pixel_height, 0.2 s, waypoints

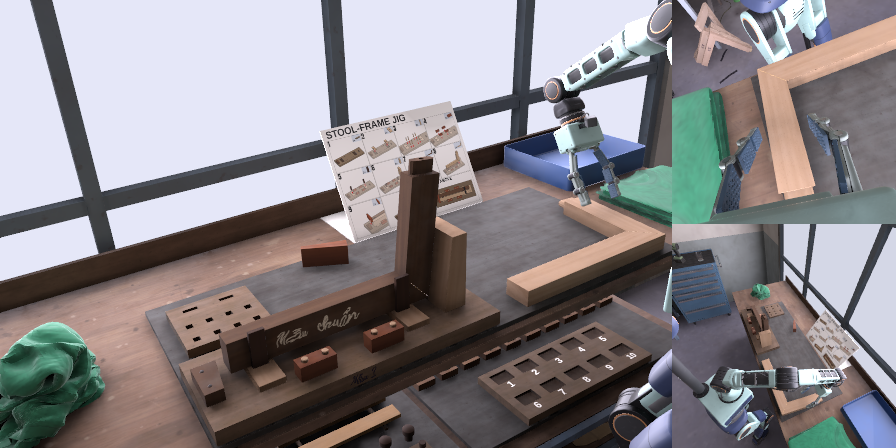R 603 636 1404, 22 82 -52, -92 0 -39, 81. Base. Camera 731, -3 43 90, 100 7 0

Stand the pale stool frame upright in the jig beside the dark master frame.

R598194093501499500500 B500500500
